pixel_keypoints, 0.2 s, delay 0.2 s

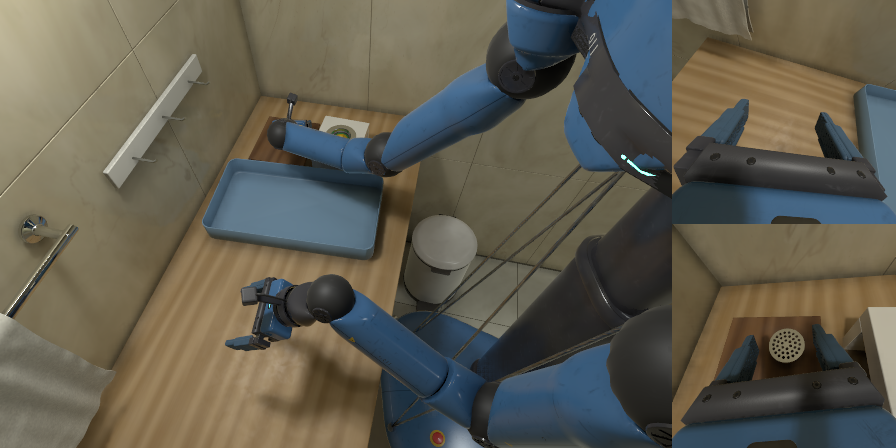R -127 -312 1259, 7 -35 94, 100 3 -7, 76. L -177 177 758, -75 27 60, 14 -82 55, 94. Base. Camera 1700, -4 -56 -83

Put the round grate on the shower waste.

R453359503444353503474354503 L449624499
